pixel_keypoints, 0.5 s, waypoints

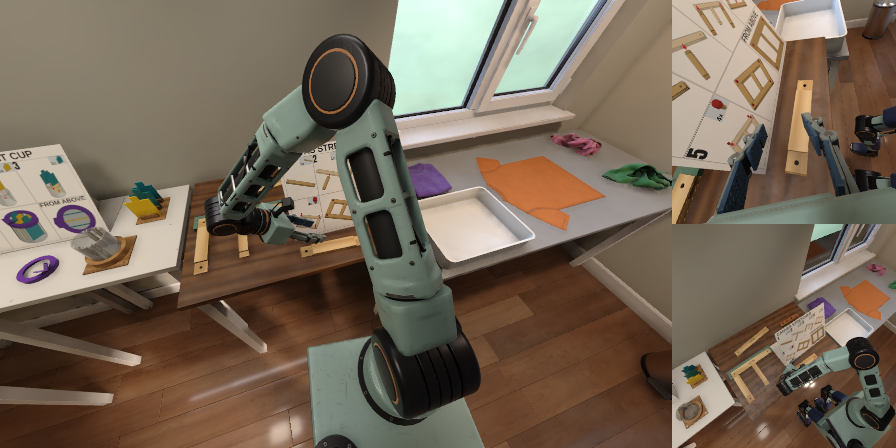R -71 20 692, 59 13 79, 56 64 -53, 60. Base. Camera 644, 0 -64 -77

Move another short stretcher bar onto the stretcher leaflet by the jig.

R478492574503496544510524536 B500500500
